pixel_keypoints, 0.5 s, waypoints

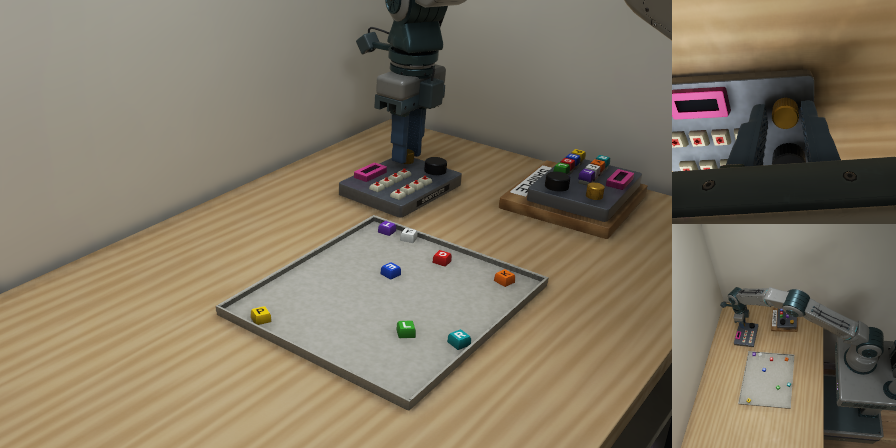R 104 -108 1228, -3 90 44, 63 -33 70, 28. Base. Camera 1318, 2 -89 -45

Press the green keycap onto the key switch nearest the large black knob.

R576273413563410415577393421 B500500500
